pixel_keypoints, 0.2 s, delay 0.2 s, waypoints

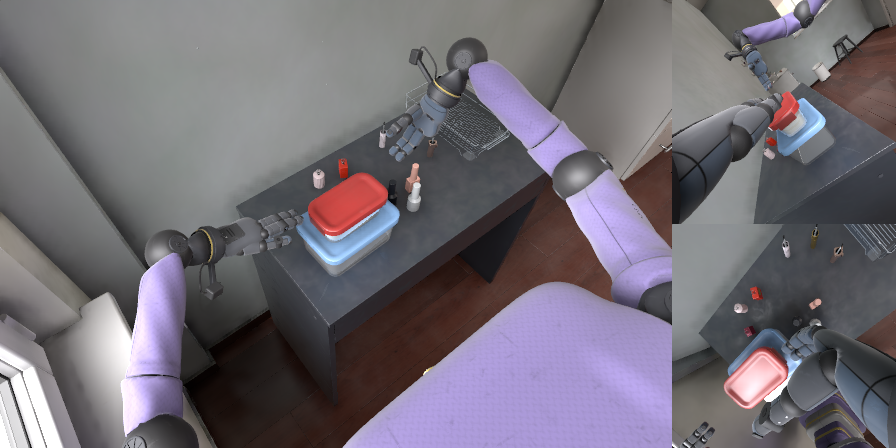R 119 -163 910, -73 68 1, 25 24 94, 83, tips 17 -11 104, 26 92 106, 7 92 106. L -136 54 870, 26 37 89, -73 68 -8, 26, tips 51 -88 63, 26 -130 84, 7 -130 84. Camera 906, -2 -58 -81

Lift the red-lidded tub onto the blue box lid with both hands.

done
